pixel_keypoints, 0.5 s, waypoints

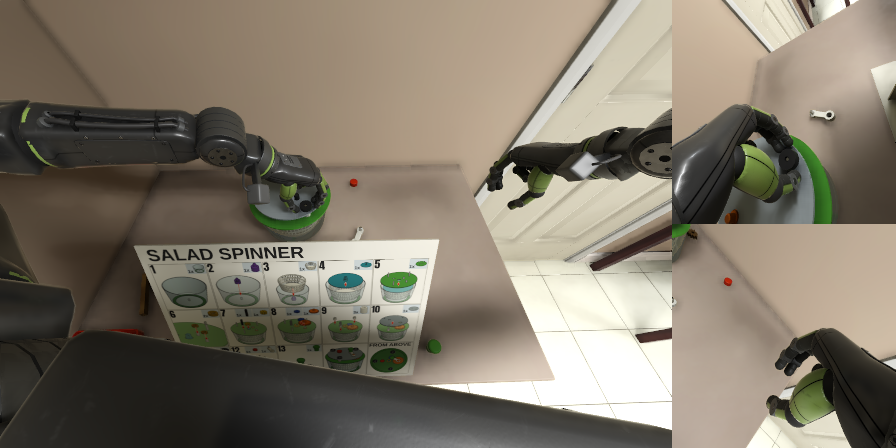R 328 -59 479, 0 56 83, -31 -79 54, 33, tips 15 23 124, 24 71 125, 7 70 125, -10 40 66, -21 39 60. L -66 -42 537, -1 55 84, -90 35 -24, 30, tips 15 -24 124, 24 -69 125, 6 -69 125, -10 -41 63, -22 -41 56. Base. Head 9 56. Camera 562, 0 -56 -83

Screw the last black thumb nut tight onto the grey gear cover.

R710377499677471496657437502t500500500m500500500r500500500l500500500 L463407501465478493473459508t500490498i499504499m500504499r500500500l501502502 B500500500
